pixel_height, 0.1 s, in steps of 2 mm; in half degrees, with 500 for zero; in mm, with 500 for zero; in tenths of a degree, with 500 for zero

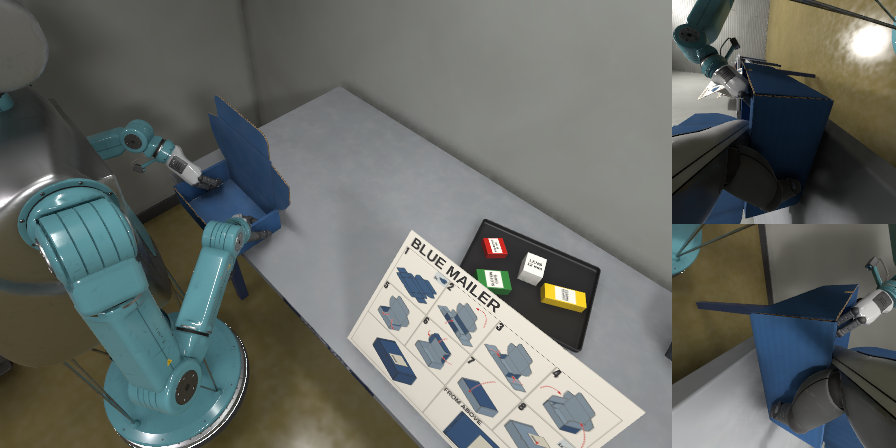R -174 821 617, 63 68 37, -65 19 74, 4, tips 13 39 123, 21 59 124, 4 57 124. L -340 813 792, 47 77 43, -68 0 74, 5, tips 16 -37 123, 21 -56 125, 4 -57 125. Base. Camera 1622, 1 79 62, 100 -1 0

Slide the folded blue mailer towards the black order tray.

R265234395500500497496t505523490i499490496m500495498 L213180404509500490496t500490496i499508497m500504498 B500500500
